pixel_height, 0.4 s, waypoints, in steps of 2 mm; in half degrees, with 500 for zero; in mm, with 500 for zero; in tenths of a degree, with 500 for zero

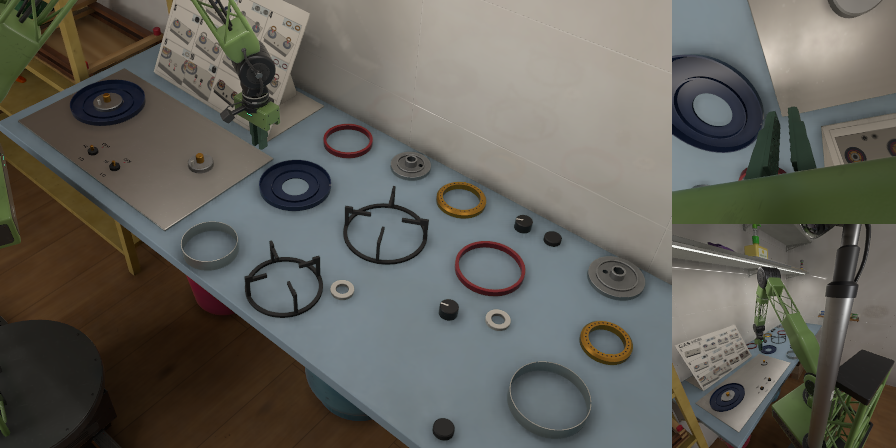R -186 1156 1463, 0 100 0, -75 0 66, 13. Base. Camera 2077, 0 70 72, 100 0 0

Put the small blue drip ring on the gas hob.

R259146461500500500500 B511474489
